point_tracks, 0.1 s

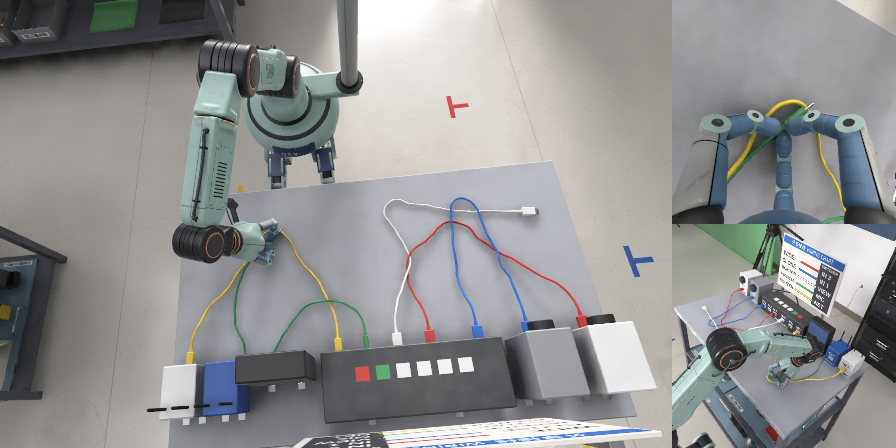R -164 41 1019, 39 2 92, 91 17 -38, 9, tips 0 -13 130, 11 6 130, -11 6 131. Base. Camera 948, -7 -39 -92
0: (239.6, 240.3, 0.909)
1: (263.8, 238.5, 1.025)
2: (273.7, 240.7, 1.014)
3: (0.000, -0.013, 0.130)
4: (0.011, 0.006, 0.130)
5: (-0.011, 0.006, 0.131)
base: (0.000, 0.000, 0.000)

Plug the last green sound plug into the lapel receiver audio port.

0: (240.0, 240.8, 0.911)
1: (265.7, 239.3, 1.026)
2: (272.5, 240.8, 1.018)
3: (0.000, -0.008, 0.128)
4: (0.003, 0.002, 0.126)
5: (-0.004, 0.002, 0.126)
